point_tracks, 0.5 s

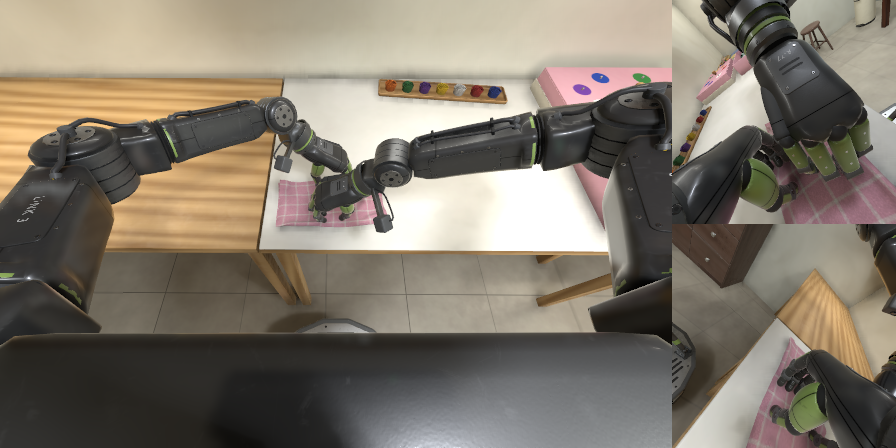R -8 -17 635, 0 37 93, -100 -1 0, 27, tips 15 26 124, 21 68 125, 4 68 125, -12 69 122, -27 70 110. L -11 -94 674, 0 52 86, -100 1 -1, 29, tips 15 -25 124, 21 -69 126, 4 -69 126, -13 -69 122, -28 -72 109. Base. Head 0 62. Camera 568, 0 -47 -88
0: (331.3, 191.2, 0.523)
1: (341.8, 215.8, 0.635)
2: (321.8, 215.7, 0.635)
3: (0.015, 0.026, 0.124)
4: (0.021, 0.068, 0.125)
5: (0.004, 0.068, 0.125)
6: (-0.012, 0.069, 0.122)
7: (-0.027, 0.070, 0.110)
10: (330.0, 149.4, 0.571)
11: (320.8, 185.4, 0.674)
12: (340.4, 185.3, 0.674)
13: (0.015, -0.025, 0.124)
14: (0.021, -0.069, 0.126)
15: (0.004, -0.069, 0.126)
16: (-0.013, -0.069, 0.122)
17: (-0.028, -0.072, 0.109)
base: (0.000, 0.000, 0.000)
head: (-0.002, 1.080)

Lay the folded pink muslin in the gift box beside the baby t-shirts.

0: (331.4, 192.7, 0.527)
1: (343.1, 216.9, 0.639)
2: (321.3, 216.8, 0.639)
3: (0.014, 0.025, 0.124)
4: (0.021, 0.075, 0.126)
7: (-0.027, 0.071, 0.109)
10: (328.9, 147.8, 0.569)
11: (321.3, 184.2, 0.672)
12: (339.8, 184.0, 0.672)
13: (0.015, -0.025, 0.125)
14: (0.021, -0.067, 0.126)
15: (0.004, -0.067, 0.126)
16: (-0.013, -0.068, 0.122)
17: (-0.028, -0.070, 0.109)
